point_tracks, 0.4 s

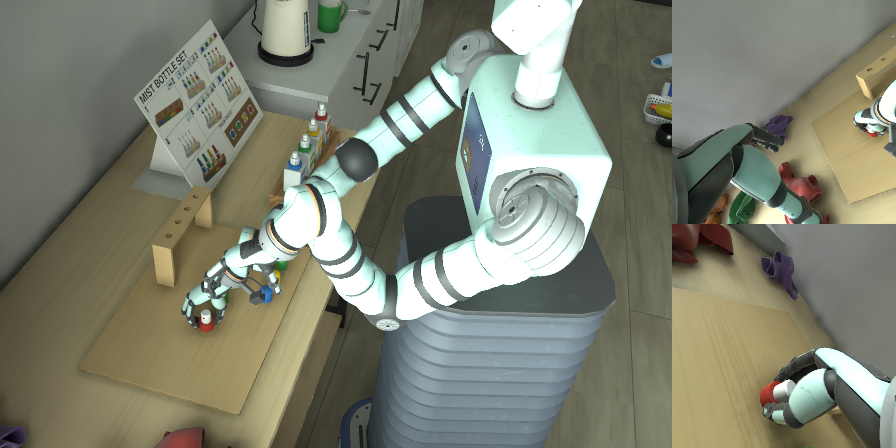R -258 191 1423, -8 75 66, -98 5 -18, 24, tips 13 20 104, 20 57 105, 5 57 105. L -142 101 1118, -7 75 66, 100 4 6, 81, tips 13 10 103, 18 -89 104, 3 -89 105. Base. Camera 1926, 7 -75 -66
0: (202.3, 277.2, 1.344)
1: (216.3, 318.5, 1.427)
2: (193.7, 320.2, 1.419)
3: (0.013, 0.020, 0.104)
4: (0.020, 0.057, 0.105)
5: (0.005, 0.057, 0.105)
10: (242.7, 230.4, 1.039)
11: (276.1, 288.5, 1.122)
12: (211.2, 286.4, 1.115)
13: (0.013, 0.010, 0.103)
14: (0.018, -0.089, 0.104)
15: (0.003, -0.089, 0.105)
base: (0.000, 0.000, 0.000)

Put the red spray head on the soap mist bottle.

0: (203.7, 256.6, 1.323)
1: (213.8, 299.6, 1.406)
2: (199.2, 301.4, 1.399)
3: (0.014, 0.037, 0.100)
4: (0.019, 0.048, 0.103)
5: (0.005, 0.050, 0.102)
10: (242.7, 230.4, 1.039)
11: (276.1, 288.6, 1.121)
12: (211.2, 286.5, 1.115)
